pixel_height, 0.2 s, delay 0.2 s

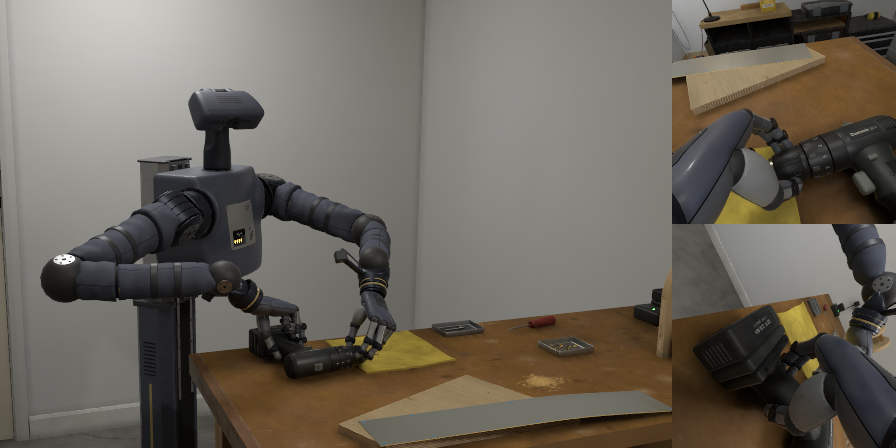R -95 583 1677, 34 93 -12, 68 -16 72, 40, tips 16 19 124, 24 73 125, 6 74 125, -10 43 56, -22 42 51. L 51 577 1651, -43 86 -26, -51 1 86, 36, tips 16 -21 124, 23 -70 125, 7 -72 124, -10 -41 57, -21 -40 52. Camera 612, 0 18 98, 100 -2 0

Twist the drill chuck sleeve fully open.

R286348029500499500485t502545482i497476493m499479492r500500500l501500500 L356351035535500520485t501473492i499510498m499512497r499499500l500499499
